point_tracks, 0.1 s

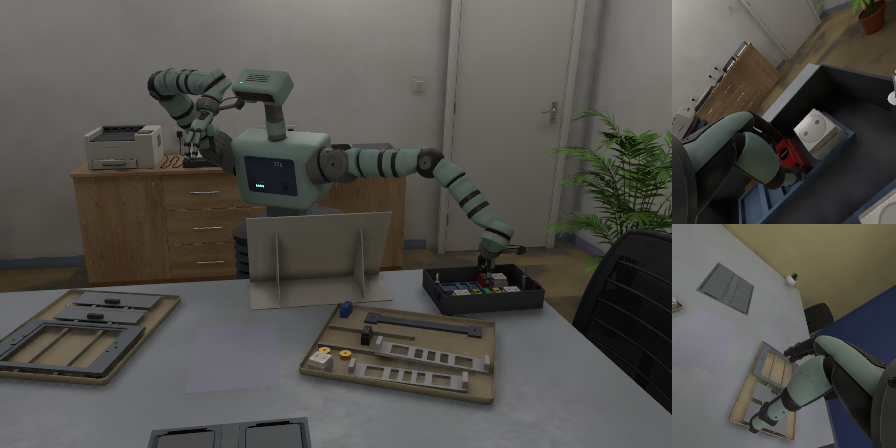R -359 -191 1522, 1 95 31, -39 29 -88, 81, tips 13 -10 103, 18 89 104, 3 90 105. L 458 167 1737, 0 95 31, 12 31 -94, 24, tips 13 -14 104, 12 -65 105, 6 -38 52. Base. Camera 742, 0 -95 -31
0: (198.8, 107.6, 1.485)
1: (213.1, 149.4, 1.566)
2: (191.0, 156.0, 1.478)
3: (0.013, -0.010, 0.103)
4: (0.018, 0.089, 0.104)
5: (0.003, 0.090, 0.105)
10: (486.5, 240.5, 1.700)
11: (486.0, 280.0, 1.717)
12: (480.7, 274.3, 1.758)
13: (0.013, -0.014, 0.104)
14: (0.012, -0.065, 0.105)
15: (0.006, -0.038, 0.052)
base: (0.000, 0.000, 0.000)

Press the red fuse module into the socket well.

0: (199.3, 107.6, 1.485)
1: (213.5, 149.4, 1.566)
2: (191.5, 156.0, 1.478)
10: (486.4, 244.0, 1.704)
11: (484.9, 282.3, 1.727)
12: (481.4, 278.5, 1.755)
13: (0.017, -0.053, 0.088)
14: (0.018, -0.026, 0.089)
